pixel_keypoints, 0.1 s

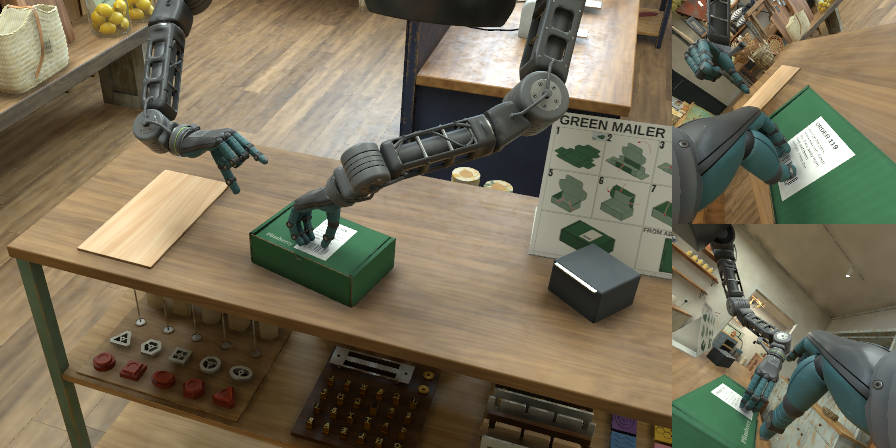R -170 -99 1451, 67 74 3, 55 -47 -69, 70, tips 15 -12 123, 15 101 125, 6 44 74, -10 40 66. L -37 29 1451, -5 85 52, 83 33 -46, 20, tips 16 -29 125, 21 -64 125, 4 -64 125, -12 -65 122. Base. Camera 1776, 1 -82 -57

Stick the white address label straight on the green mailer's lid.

R372355500403439499423406502t500500500i500504499m500500500r500500500 L484436498490522497471511499t498500500i500498500m500500500r500501500 B500500500
